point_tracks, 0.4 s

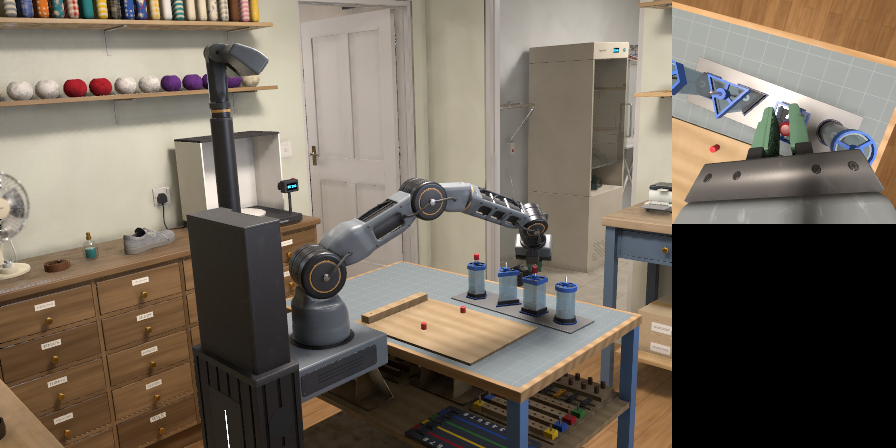R 571 115 1834, 27 66 70, 93 2 -38, 15. Base. Camera 695, -6 -97 -22
0: (531.8, 235.9, 1.750)
1: (527.7, 262.8, 1.840)
2: (540.6, 263.3, 1.827)
base: (0.000, 0.000, 0.000)

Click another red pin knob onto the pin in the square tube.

0: (532.0, 235.8, 1.752)
1: (530.4, 263.1, 1.839)
2: (537.7, 263.4, 1.831)
